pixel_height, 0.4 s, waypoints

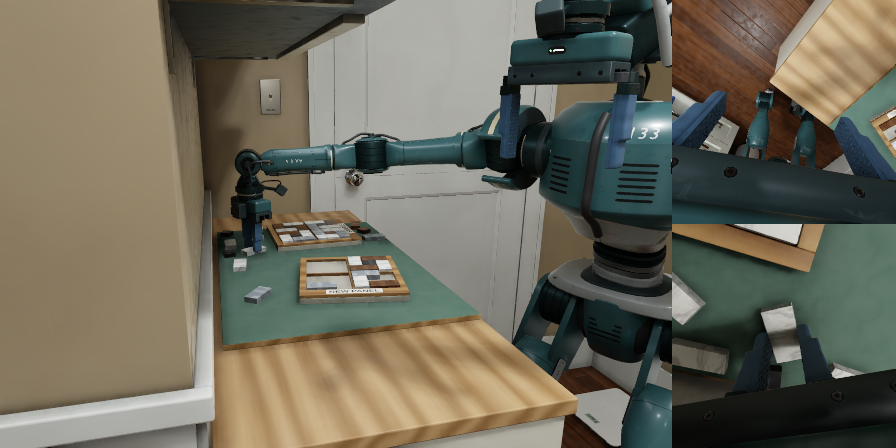R -211 362 1181, 0 100 0, 69 0 -72, 28. L 247 62 552, 0 100 0, -64 0 77, 110. Base. Camera 398, 0 25 97, 100 1 0

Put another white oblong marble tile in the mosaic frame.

R254235064500495500494 L556151335 B500500500
